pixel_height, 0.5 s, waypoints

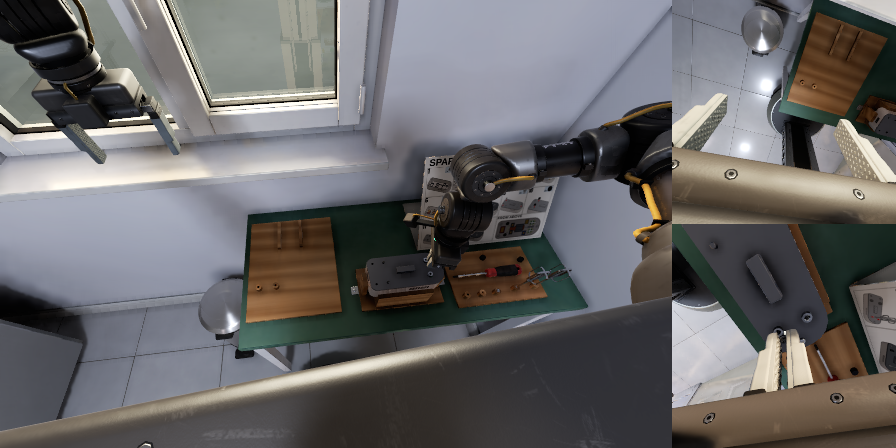R 238 624 301, 0 100 0, 16 0 99, 7. L -334 320 358, 0 100 0, 98 0 18, 110. Base. Camera 802, 0 84 55, 100 0 0

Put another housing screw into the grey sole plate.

R392255178500391501493 L135149481500500500500 B500500500
